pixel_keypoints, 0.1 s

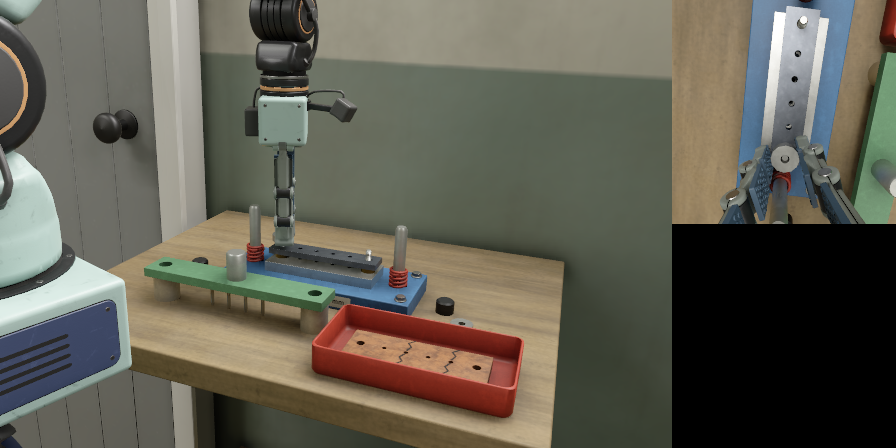R -71 3 846, -2 95 32, 2 32 -95, 27. Base. Camera 355, 3 -95 -31

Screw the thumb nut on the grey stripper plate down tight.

R448375498451499482444505514
